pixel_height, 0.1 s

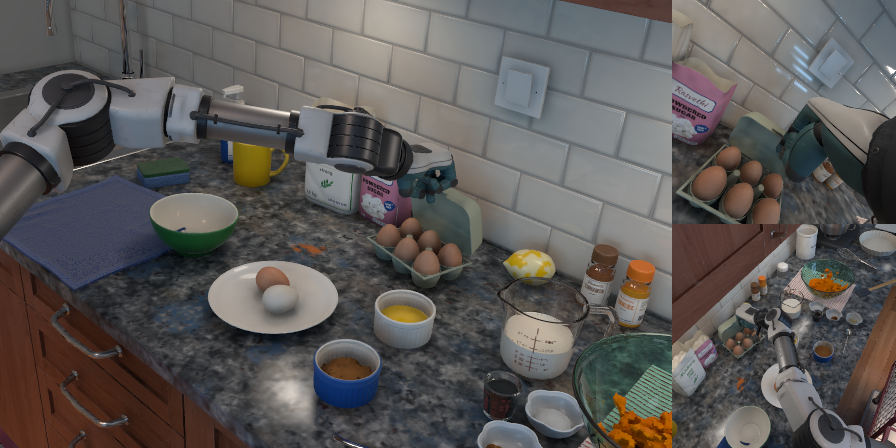R 188 526 1099, 33 91 26, 71 -42 56, 0, tips 21 44 80, 18 47 124, 6 44 74, -10 40 66. Camera 661, 3 47 88, 100 -6 0

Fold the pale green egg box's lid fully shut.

R440192139502501498500t501501500i500501501m500500501r500500500
